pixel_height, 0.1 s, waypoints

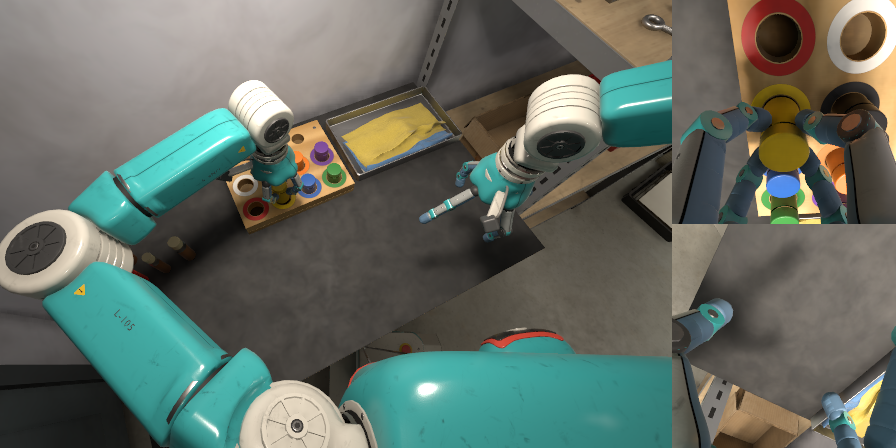R 253 471 242, 0 100 1, -28 -1 96, 92, tips 0 -53 123, 96 0 108, 0 52 123, -96 0 109. L -94 560 329, -1 100 5, -94 -3 33, 27, tips 0 20 123, 21 0 123, 0 -20 123, -20 0 123. Base. Camera 642, 3 91 40, 100 -4 0

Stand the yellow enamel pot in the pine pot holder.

R473208170500500500499t500500500i500500500m500500500r500500500 L278186081501499500485t500492497i491499496m498511496r508499497 B501500500
